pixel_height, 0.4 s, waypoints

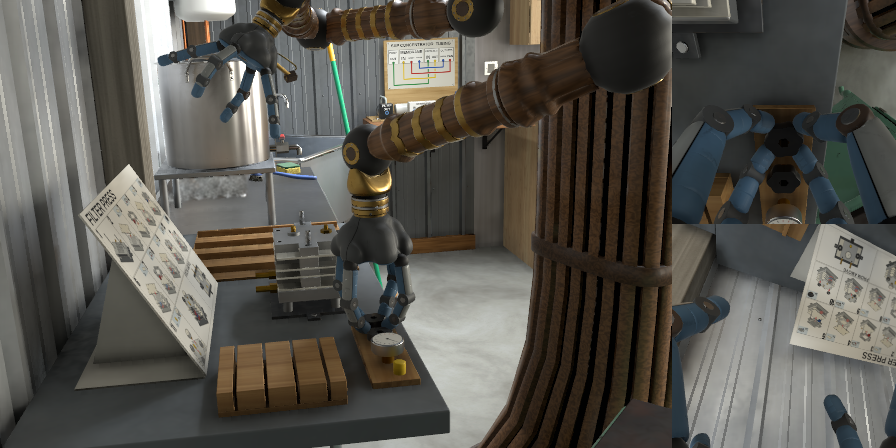R -255 115 1454, -59 77 -24, -14 -39 -91, 150, tips 0 -85 179, 146 0 157, 0 85 179, -146 0 157. L 43 453 1102, 0 100 0, 62 0 79, 35, tips 0 27 178, 27 0 178, 0 -27 179, -27 0 178. Base. Camera 484, -1 25 97, 100 4 0

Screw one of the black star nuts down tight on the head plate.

R213102368500500500499t500500500i500500500m500500500r499500500 L373316031500500500483t500486492i480500489m500521488r520500489 B500500500
